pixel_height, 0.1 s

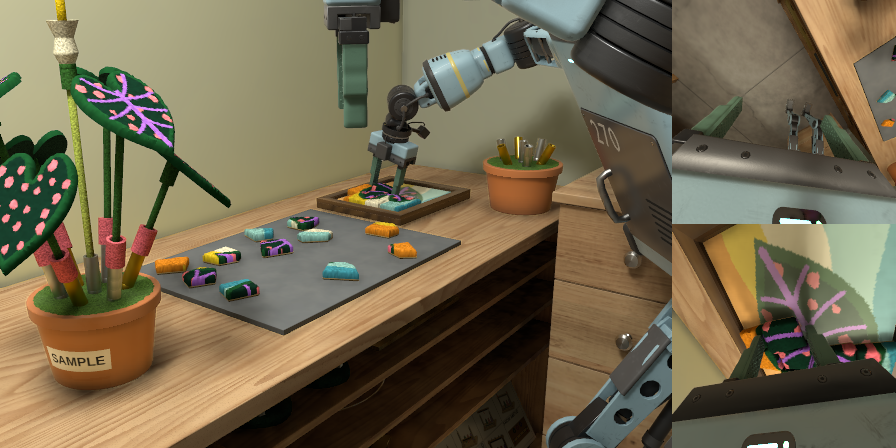R 111 427 1714, -18 97 16, 72 24 -65, 58. L 14 97 716, 1 100 1, -4 -1 100, 110. Base. Camera 470, 0 29 96, 100 2 0

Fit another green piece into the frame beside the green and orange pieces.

R384184043500500500513 L351104373 B500500500
